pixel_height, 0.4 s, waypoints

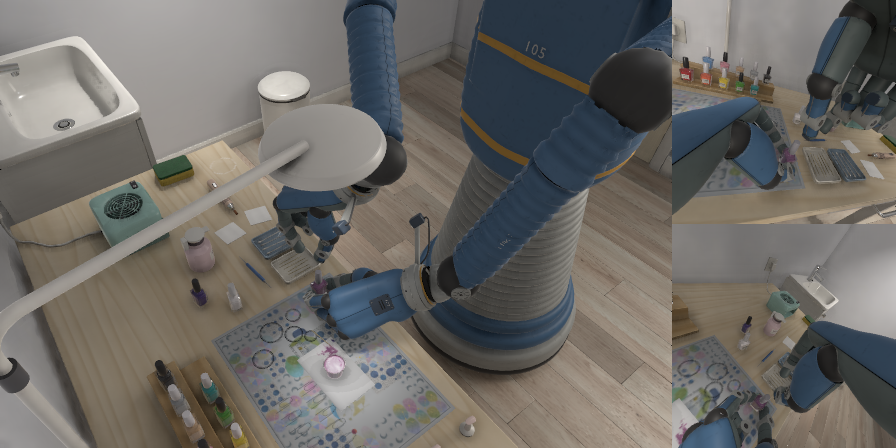R -65 805 713, 1 100 1, -83 0 56, 10, tips 26 49 198, 30 100 200, 10 70 120, -18 64 107. L -41 907 678, -50 64 59, 77 0 64, 11, tips 27 -48 198, 29 -97 200, 11 -72 101, -19 -69 90. Camera 932, -1 72 70, 100 1 0

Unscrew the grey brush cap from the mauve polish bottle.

R316268085499500501501t500500500i500500500m500500500r500500500 L321290026500500500489t501487497i502512496m500500501r500500500
